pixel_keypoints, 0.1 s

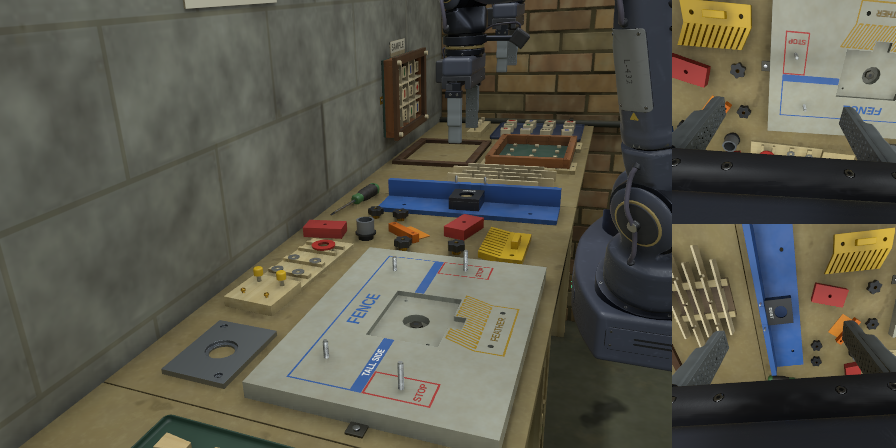R 365 -344 1287, 6 93 35, -42 34 -84, 110. L 218 -164 1026, 6 93 35, -41 34 -84, 110. Base. Camera 503, -6 -93 -35

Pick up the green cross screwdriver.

R670176503672261490664268517 L626254503618371520631354487 B500500500
